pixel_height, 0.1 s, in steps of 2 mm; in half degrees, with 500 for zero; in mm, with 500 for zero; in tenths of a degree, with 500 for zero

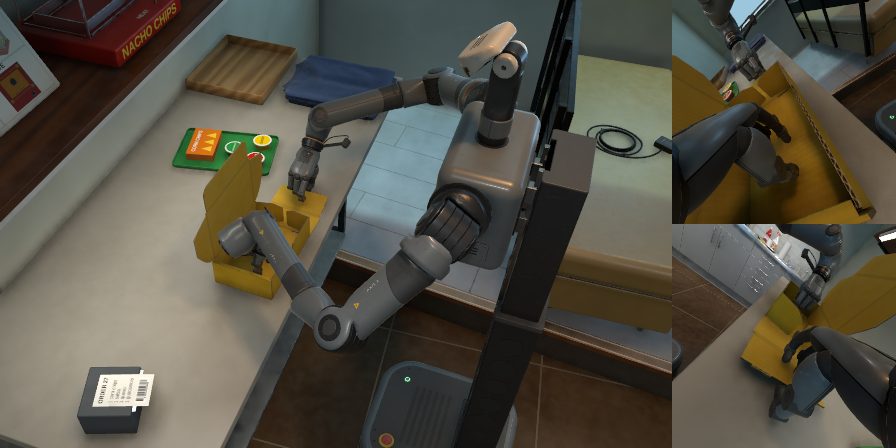R -62 1315 1454, -9 98 -18, -41 -20 -89, 22, tips 17 20 108, 26 72 109, 6 44 75, -13 40 67. L -160 1306 1176, -2 100 1, -27 0 -96, 20, tips 17 -21 124, 26 -70 125, 6 -44 75, -13 -41 67. Base. Camera 2205, 2 70 71, 100 -2 0

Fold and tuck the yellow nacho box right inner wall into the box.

R301197445499500500495t500503500i500495500m500500499r500500500 L262267443501500499485t501494499i500498500m500500500r500500500 B500500500
